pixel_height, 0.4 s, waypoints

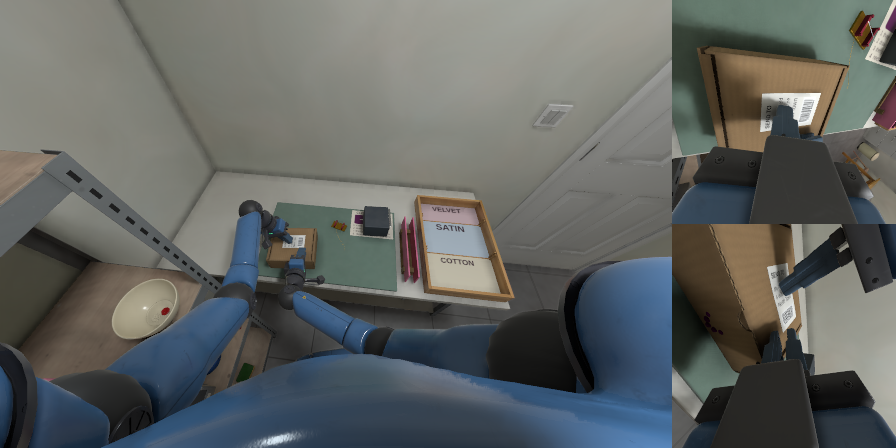R -134 794 421, 4 40 92, 1 -92 40, 11. L -194 794 480, 42 91 5, 91 -41 -8, 0. Base. Head -7 55. Camera 896, 0 82 58, 100 0 0

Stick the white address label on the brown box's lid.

R301252097499499500501 L298239098500500499503 B500500500 E500500
